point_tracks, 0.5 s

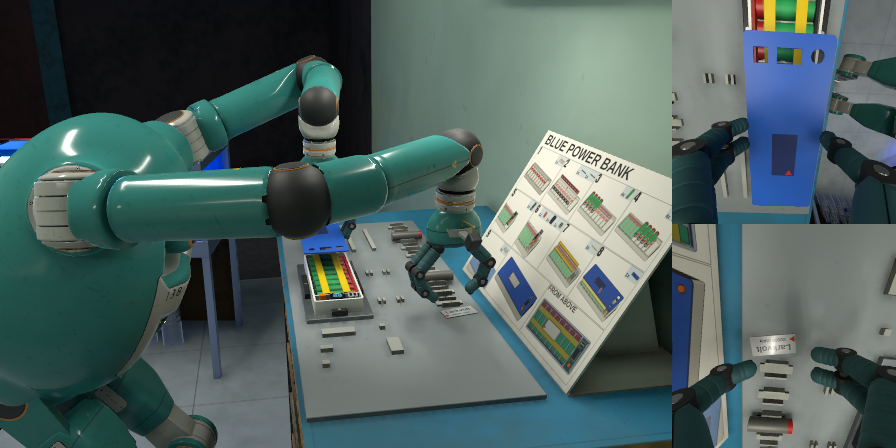R 185 114 1030, 1 95 32, -96 10 -27, 53, tips 0 -36 133, 12 34 134, -12 35 134. L -28 12 1207, 1 94 34, -99 6 -11, 76, tips 0 48 146, 12 -45 147, -12 -45 147. Base. Camera 481, -2 -95 -32
0: (452.8, 223.3, 0.991)
1: (469.4, 290.4, 1.040)
2: (428.2, 296.2, 1.020)
3: (0.000, -0.036, 0.133)
4: (0.012, 0.034, 0.134)
5: (-0.012, 0.035, 0.134)
10: (319.0, 167.9, 1.167)
11: (295.2, 230.6, 1.202)
12: (345.5, 227.8, 1.212)
13: (0.000, 0.048, 0.146)
14: (0.012, -0.045, 0.147)
15: (-0.012, -0.045, 0.147)
base: (0.000, 0.000, 0.000)

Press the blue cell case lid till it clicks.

0: (461.7, 231.2, 0.988)
1: (478.6, 297.8, 1.037)
2: (437.9, 304.7, 1.016)
5: (-0.012, 0.034, 0.134)
10: (329.6, 195.6, 1.064)
11: (307.7, 263.2, 1.099)
12: (354.2, 260.3, 1.108)
13: (0.000, 0.042, 0.146)
14: (0.012, -0.040, 0.147)
15: (-0.012, -0.041, 0.147)
